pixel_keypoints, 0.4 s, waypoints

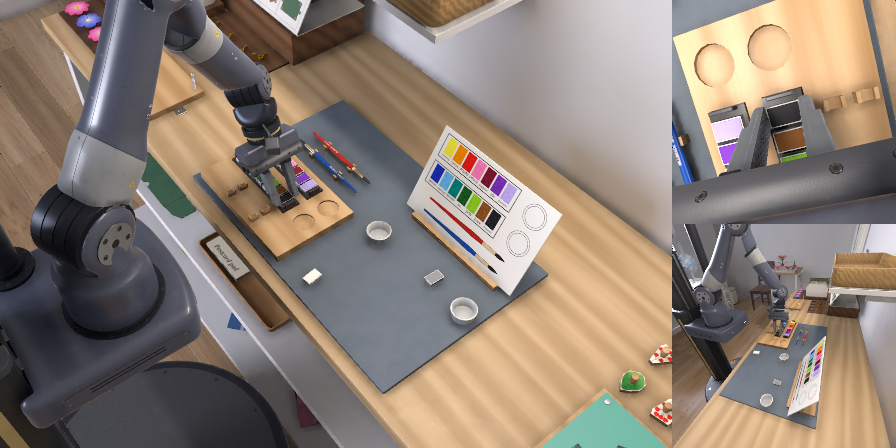R -97 -56 1372, 25 82 51, -79 48 -38, 29. Base. Camera 1056, -1 -65 -76

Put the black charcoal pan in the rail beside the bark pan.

R431366491456440497437456498 B500500500
